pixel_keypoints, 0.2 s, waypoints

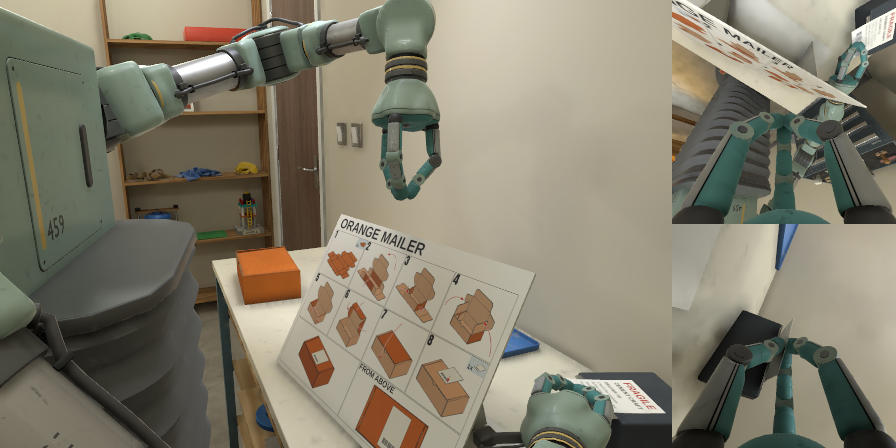R 311 225 628, 50 -11 86, 17 -96 -22, 0, tips 0 -7 147, 5 4 146, -6 5 146. L 96 -49 665, -2 100 -3, 100 2 3, 0, tips 0 7 146, 6 -4 147, -7 -4 147. Base. Camera 451, -2 -97 -23

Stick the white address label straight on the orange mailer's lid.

R736835466735773477740748476t500514492i484489488m515491489 L568321501574447500560447500t500496499i494503497m505502497 B500499500
